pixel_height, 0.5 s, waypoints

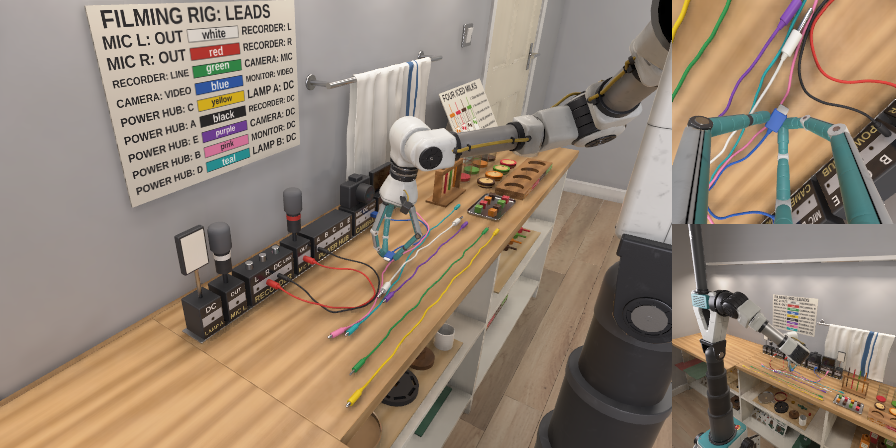R 117 563 935, -14 99 6, -88 -15 45, 11, tips 0 -27 198, 4 1 200, -4 1 200. Base. Camera 600, 0 46 89, 100 0 0

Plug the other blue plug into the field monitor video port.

R375246031492556490510t500512497i481490491m519490491 B500500500
